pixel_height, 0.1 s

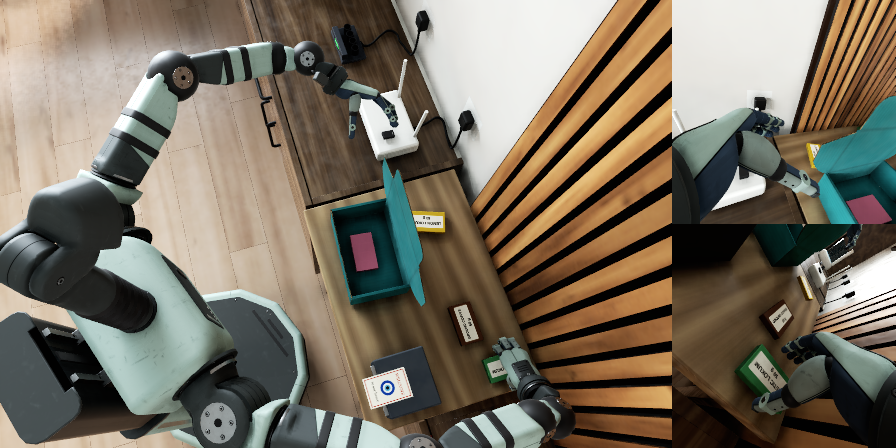R 366 1100 63, 13 99 3, -27 0 96, 72, tips 13 -3 105, 18 82 105, 3 82 105, -10 83 102. L 84 944 552, 26 50 -83, -95 0 -30, 81, tips 13 10 103, 18 -89 104, 3 -90 105, -11 -90 102. Base. Camera 1135, 0 94 33, 100 0 0

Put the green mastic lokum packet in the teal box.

R503366018500499500501t500500500i500500500m500500500r500500500 L372127191i500500500 B500500500
